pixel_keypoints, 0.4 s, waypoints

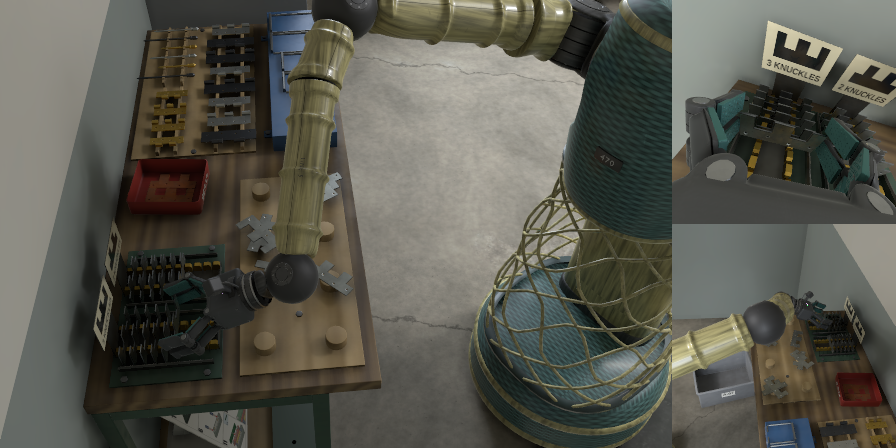R -280 165 1169, -90 34 25, -10 -74 66, 99. Camera 1038, -1 -67 -74

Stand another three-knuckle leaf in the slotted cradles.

R398618512336692513340612507
